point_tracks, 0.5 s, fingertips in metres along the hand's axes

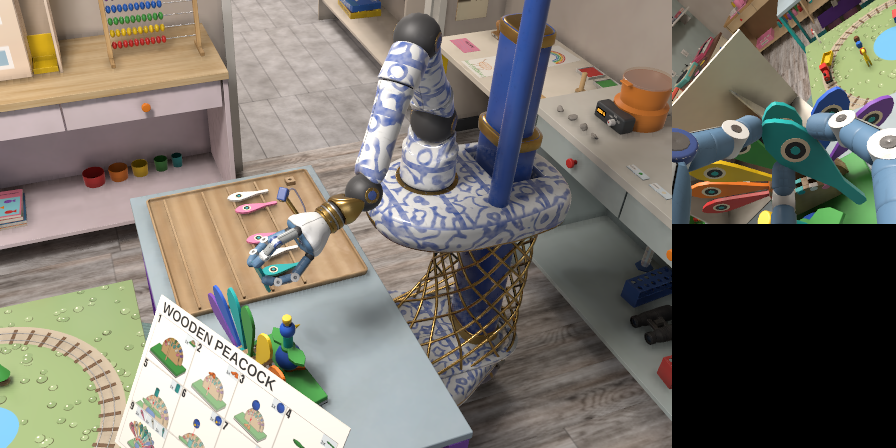R -141 82 1364, -78 57 -25, 2 43 90, 35, tips 0 -25 146, 24 13 146, -21 12 146. Base. Camera 1140, 2 -78 -62
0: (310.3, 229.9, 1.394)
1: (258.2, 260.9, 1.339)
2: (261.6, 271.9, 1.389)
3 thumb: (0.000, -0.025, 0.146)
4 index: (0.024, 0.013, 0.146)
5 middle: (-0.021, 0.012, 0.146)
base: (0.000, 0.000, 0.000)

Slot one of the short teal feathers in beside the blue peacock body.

0: (327.5, 294.6, 1.346)
1: (272.8, 315.1, 1.276)
2: (269.1, 323.9, 1.309)
3 thumb: (0.000, -0.022, 0.145)
4 index: (0.015, 0.009, 0.143)
5 middle: (-0.015, 0.011, 0.144)
